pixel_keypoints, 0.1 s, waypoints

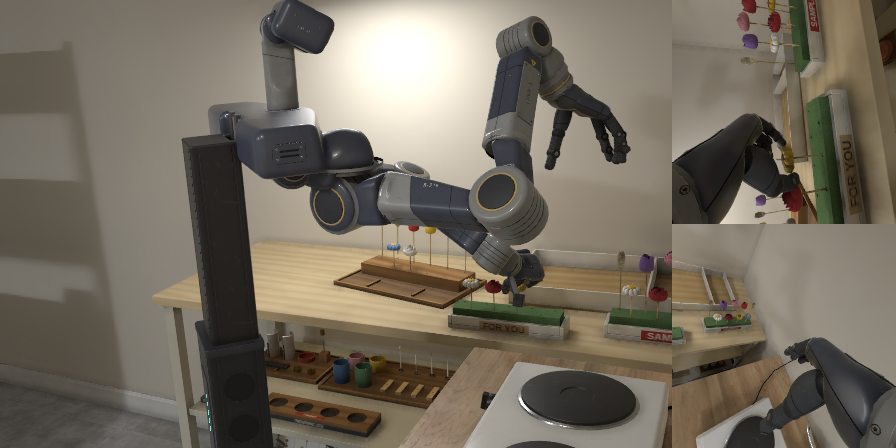R 425 -112 1293, 8 96 26, 97 -13 19, 96, tips 15 -12 123, 21 106 124, 4 106 125, -13 107 122, -28 104 102. L 434 150 1775, -5 48 88, -96 23 -18, 30, tips 14 -15 124, 15 -76 126, 7 -45 64, -10 -43 56, -22 -41 51. Base. Camera 743, -7 -96 -25

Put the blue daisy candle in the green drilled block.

R743298500712408500773397500 L694559500670596499691588500t500503500i500496500m500502506r500502507l501502506 B500500500
